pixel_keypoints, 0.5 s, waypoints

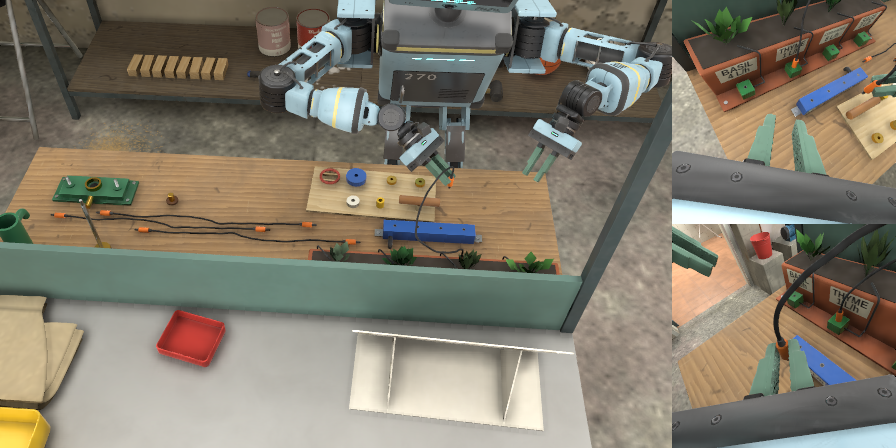R 283 -117 1702, 68 73 4, -63 60 -49, 12. L 482 -123 1649, -48 84 25, -70 -54 47, 21. Base. Camera 1398, -1 -64 -77

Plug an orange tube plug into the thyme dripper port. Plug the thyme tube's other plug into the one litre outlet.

R598408520631455517627462521 L755330506720388515734400515 B500500500
